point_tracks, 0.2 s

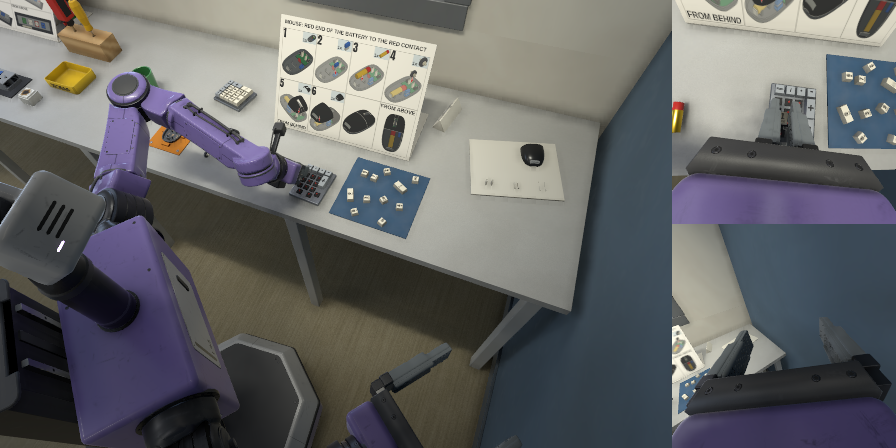R 139 181 435, 87 -41 27, 49 69 -53, 94. L -92 -141 1080, 38 -9 92, 86 39 -32, 15. Camera 915, -6 -52 -85
0: (370.8, 463.7, 0.403)
1: (435.3, 350.9, 0.465)
2: (508.3, 452.1, 0.405)
10: (275.5, 166.6, 0.969)
11: (305.0, 170.7, 1.074)
12: (293.7, 165.9, 1.085)

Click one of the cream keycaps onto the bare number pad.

0: (370.4, 463.0, 0.403)
1: (435.1, 350.5, 0.465)
2: (507.9, 451.7, 0.405)
10: (275.5, 170.4, 0.975)
11: (302.4, 173.0, 1.083)
12: (292.6, 169.3, 1.091)
